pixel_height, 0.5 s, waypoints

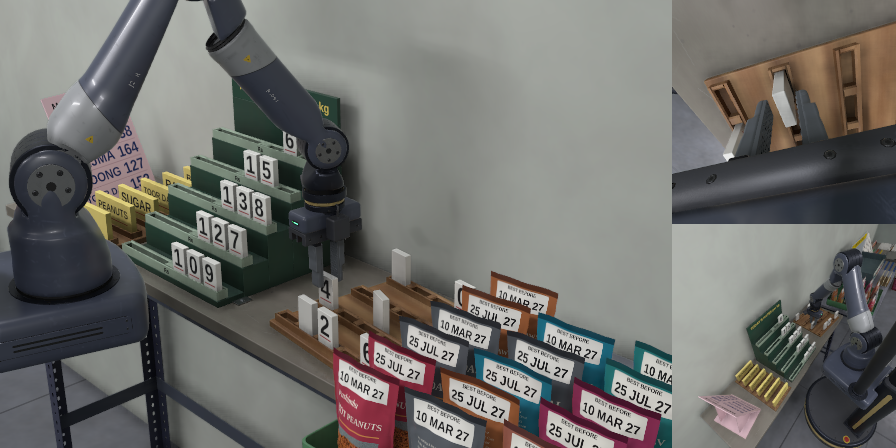R -28 687 1508, 1 100 0, 81 -1 59, 27. Base. Camera 762, -1 37 93, 100 2 0

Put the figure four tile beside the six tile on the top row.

R326278070501500500473 B500500500
